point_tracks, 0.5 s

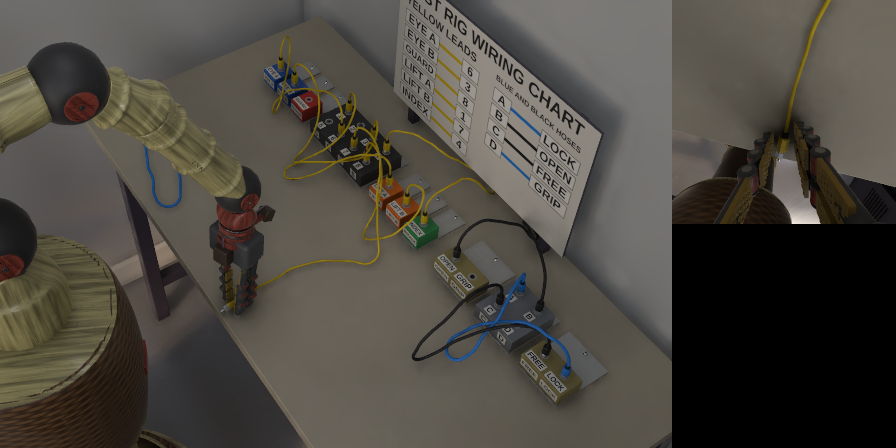R -191 138 1790, -8 71 69, 81 46 -37, 27. Base. Camera 1502, 1 -63 -78
0: (235.4, 251.8, 1.706)
1: (225.5, 289.5, 1.798)
2: (244.3, 301.3, 1.781)
base: (0.000, 0.000, 0.000)

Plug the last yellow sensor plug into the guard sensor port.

0: (235.3, 252.9, 1.709)
1: (230.0, 293.6, 1.796)
2: (238.1, 298.7, 1.789)
